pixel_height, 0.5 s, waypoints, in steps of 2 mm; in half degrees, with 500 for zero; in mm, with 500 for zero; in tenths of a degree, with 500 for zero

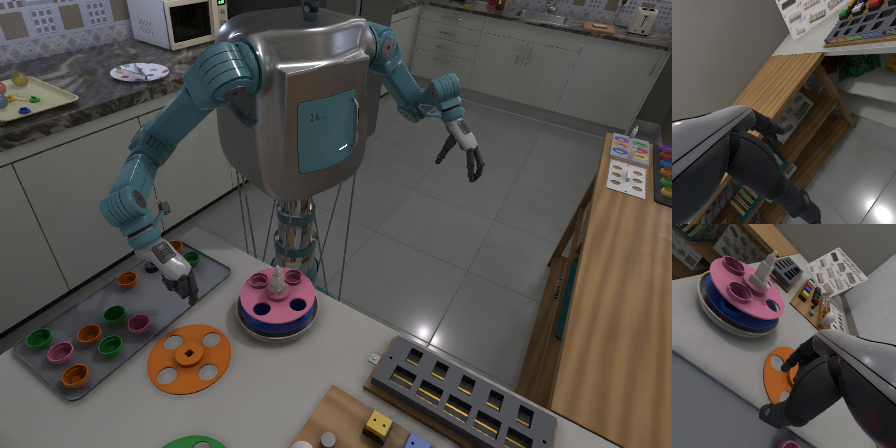R -288 712 632, 1 100 0, 82 -1 -57, 34, tips 15 13 124, 15 81 126, 6 43 74. L 385 578 1030, 0 100 0, -69 0 73, 96, tips 15 12 123, 21 -106 124, 4 -106 125. Base. Camera 1632, 5 61 79, 100 -8 0

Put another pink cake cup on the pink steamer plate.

R135312450500524501501t500500500i500499500m500500499 L454168527500500500500 B500500500
